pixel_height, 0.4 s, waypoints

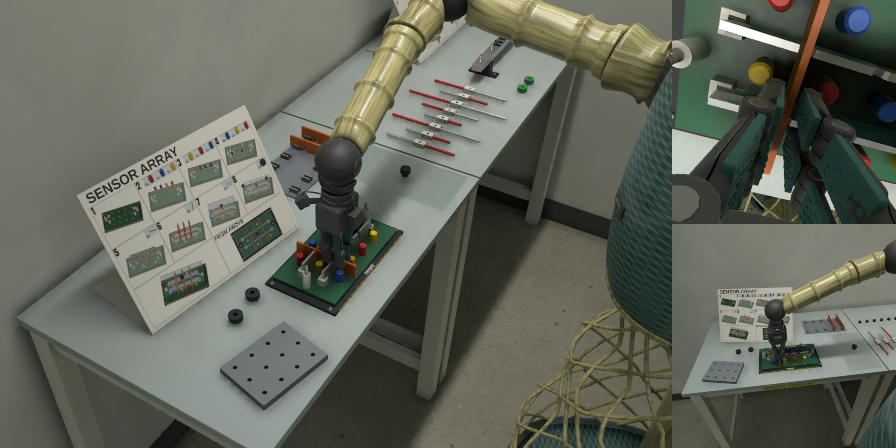R 13 998 1104, 0 100 -1, 52 1 86, 12. Camera 1058, 1 64 77, 100 -1 0

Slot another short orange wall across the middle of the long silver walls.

R335230113500500500509
